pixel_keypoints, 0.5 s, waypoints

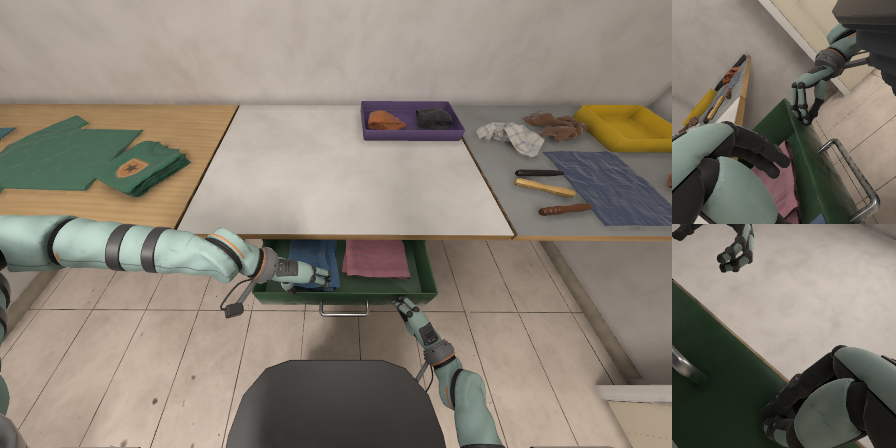R 154 201 564, -35 -27 90, -24 -90 -36, 0, tips 12 35 103, 18 42 105, 4 39 105. L -60 141 497, 17 56 81, -98 21 6, 60, tips 13 -3 105, 18 -76 105, 3 -76 105. Base. Head 0 45. Camera 1328, 0 -59 -81

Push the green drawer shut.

R586627571557591561556578558t500503499i500498500m500501501 L454560501455598501489588501t500500500i500499500m500500500 B500500500 E500500
